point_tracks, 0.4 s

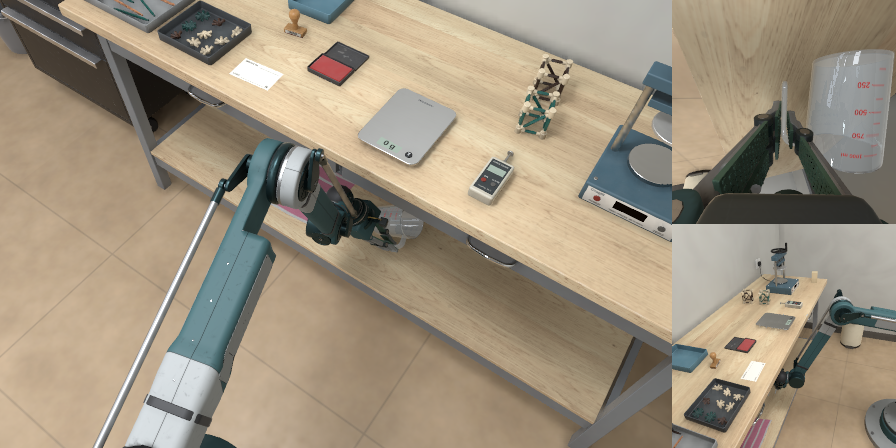R 177 67 1945, 55 47 69, 39 -88 28, 9. Camera 1965, 0 -57 -82
0: (369.7, 226.4, 1.863)
1: (386.4, 247.1, 1.941)
2: (389.6, 239.3, 1.950)

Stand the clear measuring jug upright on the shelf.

0: (367.0, 228.7, 1.862)
1: (390.2, 244.9, 1.933)
2: (391.2, 239.3, 1.940)
